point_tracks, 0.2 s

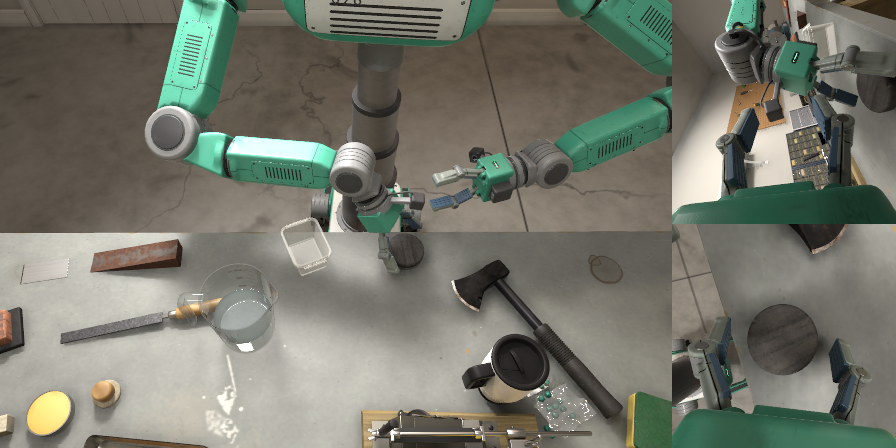R 140 47 998, 51 66 55, -47 75 -47, 100. L 189 -58 922, -96 26 -10, 8 58 81, 60. Base. Camera 1794, 0 -54 -84
0: (377.2, 205.8, 0.932)
1: (416.4, 224.3, 1.026)
2: (392.4, 270.2, 0.970)
10: (497.1, 175.4, 0.933)
11: (435.1, 204.8, 0.954)
12: (439.0, 177.3, 0.889)
base: (0.000, 0.000, 0.000)

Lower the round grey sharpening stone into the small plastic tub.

0: (379.4, 210.1, 0.940)
1: (418.5, 228.1, 1.033)
2: (394.8, 273.9, 0.977)
10: (497.0, 175.4, 0.933)
11: (435.1, 204.8, 0.954)
12: (438.9, 177.3, 0.889)
